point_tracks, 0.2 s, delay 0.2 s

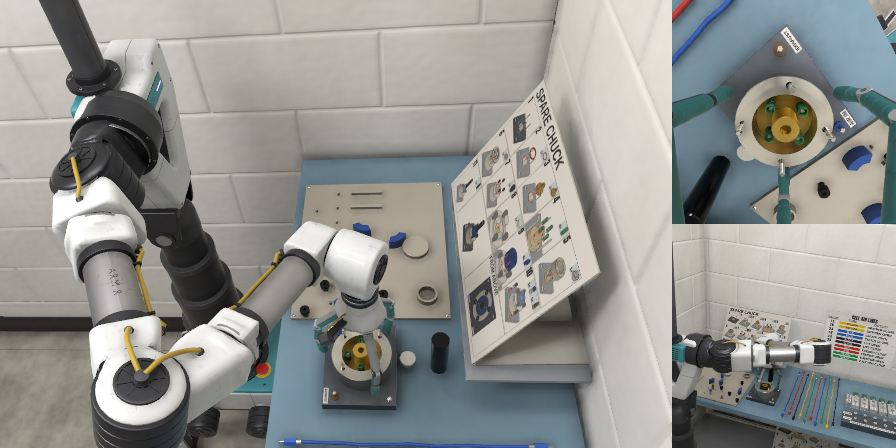R 47 239 1140, 5 63 77, -30 -73 62, 126, tips 0 -70 200, 60 35 200, -60 35 200. Base. Camera 1073, -9 -64 -76
0: (359.7, 320.2, 1.047)
1: (374.4, 389.9, 1.095)
2: (348.4, 320.9, 1.185)
3: (0.000, -0.070, 0.200)
4: (0.060, 0.035, 0.200)
5: (-0.060, 0.035, 0.200)
base: (0.000, 0.000, 0.000)

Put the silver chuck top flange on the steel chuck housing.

0: (360.0, 302.9, 1.017)
1: (374.3, 375.1, 1.065)
2: (349.1, 305.5, 1.155)
3: (0.000, -0.069, 0.200)
